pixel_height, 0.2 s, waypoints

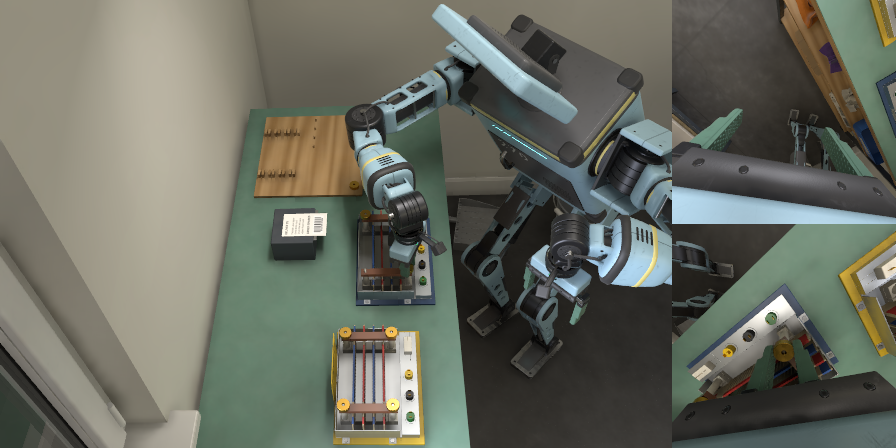R 78 1355 1014, 1 100 0, -44 1 -90, 26. L 365 1244 828, 0 100 1, -65 0 76, 110. Base. Camera 1445, -5 76 65, 100 7 0

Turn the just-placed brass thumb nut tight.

R407266091501554500474 L551299202 B500500500
